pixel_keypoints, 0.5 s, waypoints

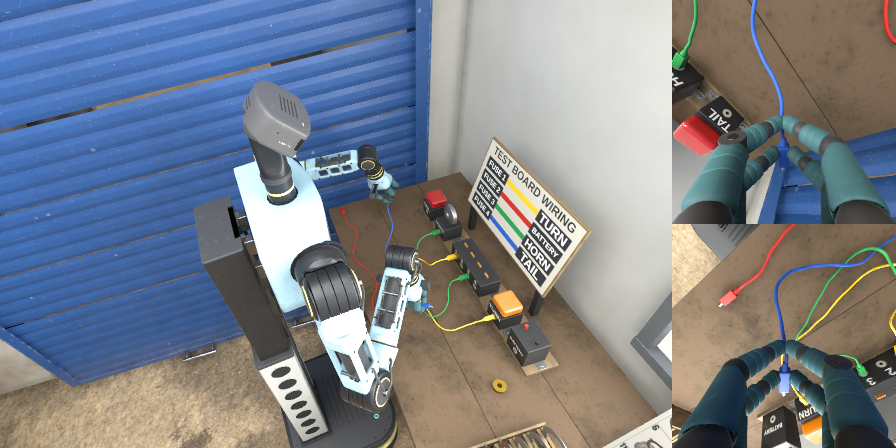R 229 226 1146, 31 63 71, 32 -77 55, 0, tips 18 -4 132, 19 8 132, -19 12 131, -19 -11 131. L 195 -102 1485, 42 52 74, -86 -4 51, 0, tips 19 4 131, 19 -6 132, -19 -11 130, -19 11 131. Base. Camera 1922, -14 -69 -71

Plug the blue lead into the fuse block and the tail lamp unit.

R592567554605603546601591552t500527482i500462471m500463475r500536475 L545439491555466492559473484t500473481i500539470m500536475r500463474 B500500500
